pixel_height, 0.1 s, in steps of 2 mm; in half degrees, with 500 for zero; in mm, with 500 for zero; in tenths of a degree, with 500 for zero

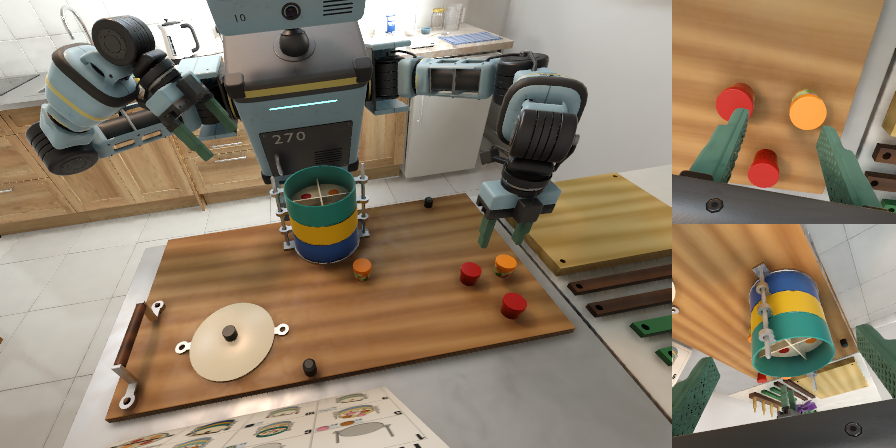R -254 271 588, 52 85 -8, 14 0 99, 110. L 280 438 433, -1 100 0, 100 1 8, 55. Base. Camera 1410, -5 66 75, 100 7 0

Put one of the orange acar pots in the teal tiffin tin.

R218138569 L509246475500500500500
